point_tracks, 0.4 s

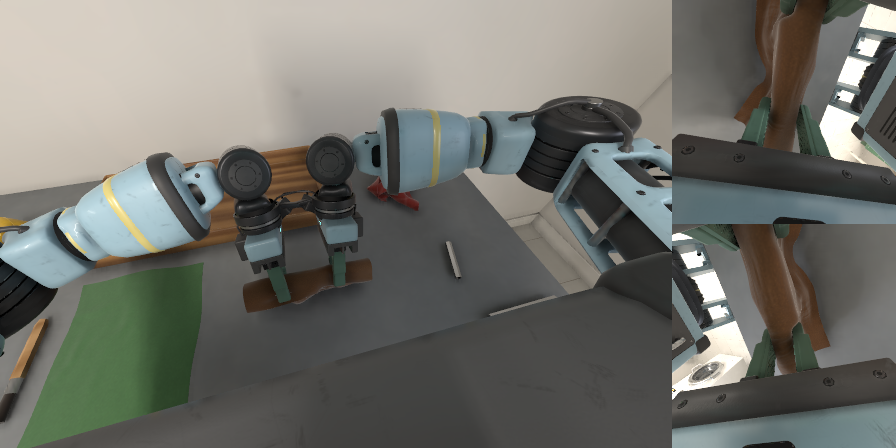R 2 92 463, 4 91 40, -22 -38 90, 20. L -93 111 446, 18 89 42, 21 38 -90, 31. Base. Head -14 52. Camera 499, 0 -62 -78
0: (333.4, 212.1, 0.414)
1: (338.8, 279.7, 0.445)
2: (333.9, 267.3, 0.481)
10: (261.7, 225.7, 0.395)
11: (282.4, 295.4, 0.423)
12: (281.9, 277.6, 0.469)
base: (0.000, 0.000, 0.000)
head: (-0.250, 0.901)

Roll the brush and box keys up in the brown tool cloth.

0: (342.2, 237.0, 0.383)
1: (347.3, 307.4, 0.415)
2: (341.8, 292.6, 0.449)
10: (263.6, 252.6, 0.365)
11: (285.6, 325.9, 0.392)
12: (285.0, 304.6, 0.436)
